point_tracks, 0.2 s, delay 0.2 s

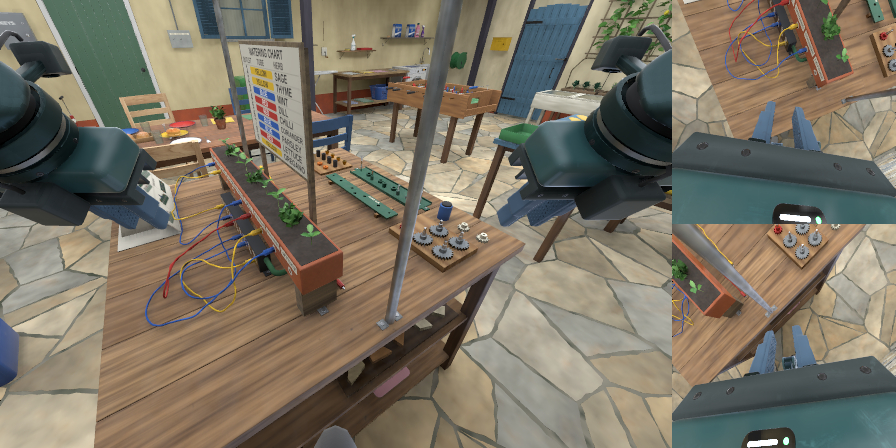R 217 -11 304, 0 42 91, 100 -1 0, 24. L -224 -7 305, -1 41 91, 100 0 1, 25. Base. Head 0 35. Camera 579, 0 -82 -58
0: (626.7, 140.6, 0.195)
1: (503.3, 213.7, 0.304)
2: (541.9, 213.4, 0.304)
10: (34.4, 147.4, 0.195)
11: (161.3, 216.7, 0.305)
12: (122.1, 216.5, 0.305)
base: (0.000, 0.000, 0.000)
head: (-0.002, 0.618)

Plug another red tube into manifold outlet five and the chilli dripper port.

0: (627.6, 140.8, 0.195)
1: (503.7, 213.8, 0.304)
2: (542.2, 213.5, 0.304)
10: (34.4, 147.3, 0.195)
11: (161.4, 216.7, 0.305)
12: (122.1, 216.5, 0.305)
base: (0.050, -0.059, 0.115)
